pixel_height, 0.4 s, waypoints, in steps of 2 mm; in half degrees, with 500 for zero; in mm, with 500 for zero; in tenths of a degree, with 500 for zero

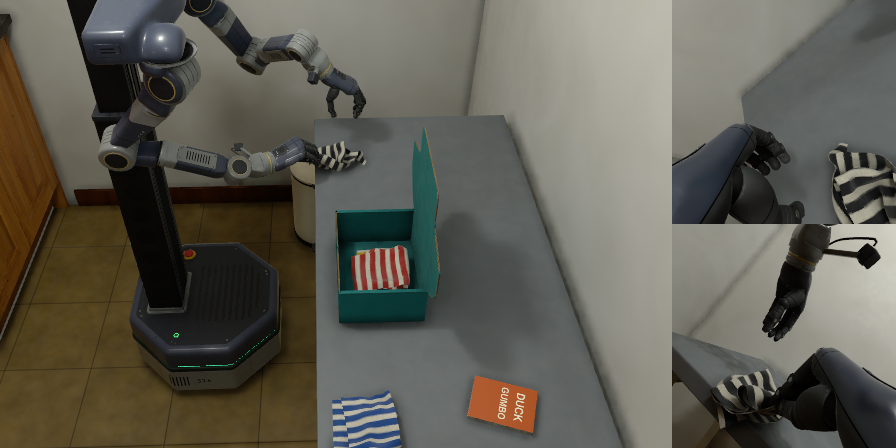R -75 1197 1525, 64 68 36, 59 -74 33, 0, tips 12 46 124, 22 49 125, 3 53 127, -12 52 121, -27 49 110. L 20 1121 1635, 0 100 0, -100 0 -3, 46, tips 14 -16 124, 21 -77 125, 4 -78 125, -13 -78 122, -28 -80 109. Base. Camera 2044, 0 69 72, 100 0 0

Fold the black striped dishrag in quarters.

R313153433500500500501t505516493i498489496m501491495r500499500l500500500 L344112461t500500500i500500500m500500500r500500500l500500500 B500500500
